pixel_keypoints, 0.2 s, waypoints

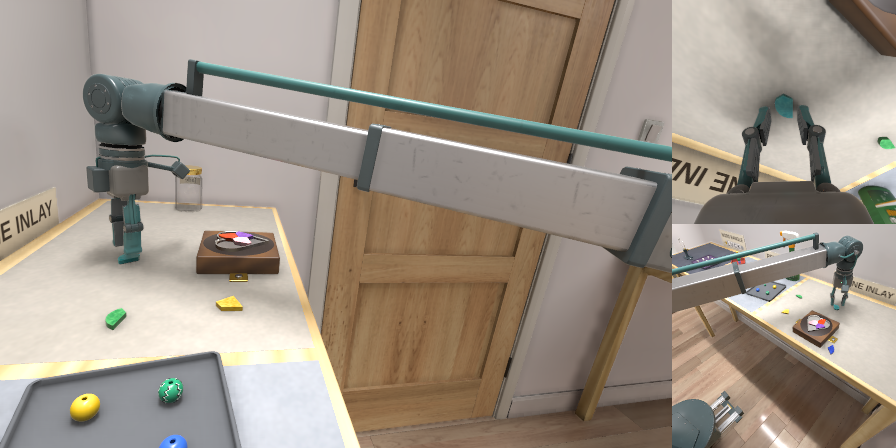R -356 29 610, -12 95 28, 76 27 -60, 35. Base. Camera 1227, 12 -95 -28

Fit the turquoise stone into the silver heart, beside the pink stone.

R289428504285524504298538504 B500500500
